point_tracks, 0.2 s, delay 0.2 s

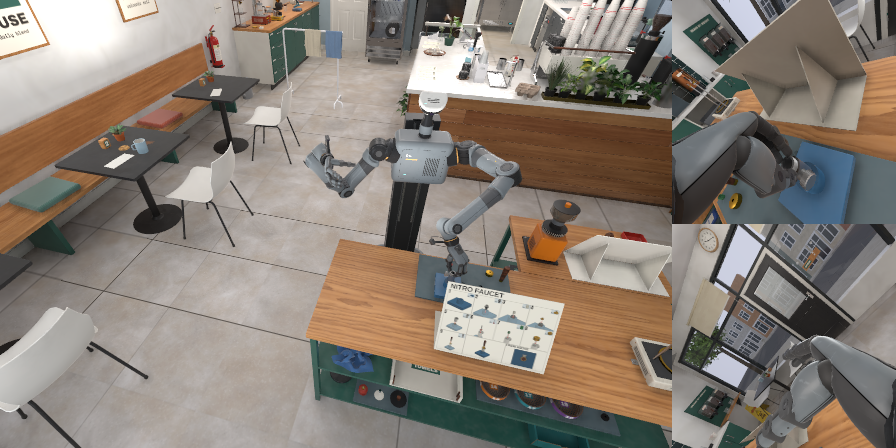R 44 -224 1453, 86 33 -39, -51 64 -58, 96, tips 17 -13 122, 29 106 123, 6 107 125, -18 107 121. L 535 216 1532, 0 75 66, -60 -52 60, 18, tips 17 -29 123, 25 -64 125, 6 -63 124, -14 -42 57. Base. Camera 1315, 0 -75 -67
0: (321.8, 163.9, 1.500)
1: (351.7, 164.1, 1.486)
2: (338.5, 178.8, 1.420)
3: (0.017, -0.013, 0.122)
4: (0.029, 0.106, 0.123)
5: (0.006, 0.107, 0.125)
6: (-0.018, 0.107, 0.121)
10: (458.7, 252.1, 1.453)
11: (449.0, 267.9, 1.543)
12: (455.8, 273.0, 1.520)
13: (0.017, -0.029, 0.123)
14: (0.025, -0.064, 0.125)
15: (0.006, -0.063, 0.124)
16: (-0.014, -0.042, 0.057)
base: (0.000, 0.000, 0.000)

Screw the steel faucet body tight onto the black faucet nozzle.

0: (321.9, 163.9, 1.499)
1: (351.8, 164.1, 1.486)
2: (338.6, 178.9, 1.419)
10: (458.9, 252.1, 1.455)
11: (452.1, 268.4, 1.543)
12: (452.6, 272.3, 1.525)
13: (0.018, -0.036, 0.121)
14: (0.025, -0.059, 0.124)
15: (0.006, -0.061, 0.123)
16: (-0.013, -0.042, 0.057)
